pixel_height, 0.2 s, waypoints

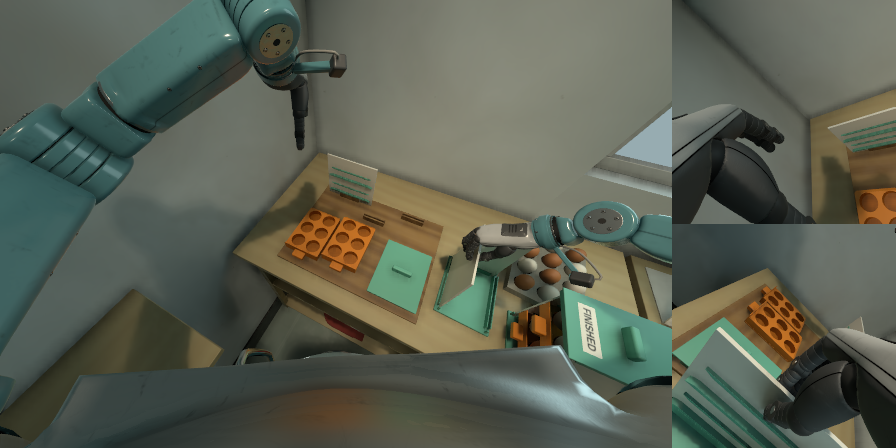R 336 490 249, -2 100 3, -89 -3 46, 1, tips 15 38 125, 21 53 125, 5 53 126. L -72 262 431, 0 100 0, 6 0 -100, 96, tips 15 12 123, 21 -106 124, 4 -106 125. Base. Head -3 55. Camera 675, 0 82 58, 100 0 0

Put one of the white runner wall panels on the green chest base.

R472256180500500500499t499511496i500495498m500495498 L300125413 B500500500
